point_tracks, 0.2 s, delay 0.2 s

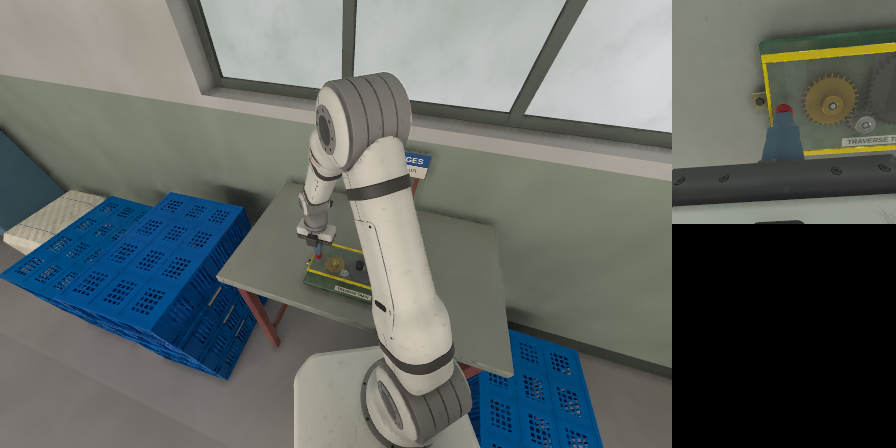R -59 88 825, 0 67 74, 95 24 -21, 0. Base. Camera 753, 0 -67 -74
0: (315.2, 225.7, 0.735)
1: (314.4, 248.7, 0.827)
2: (320.0, 250.3, 0.822)
base: (0.000, 0.000, 0.000)

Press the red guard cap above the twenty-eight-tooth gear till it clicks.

0: (315.0, 224.7, 0.733)
1: (314.3, 248.0, 0.824)
2: (319.9, 249.6, 0.820)
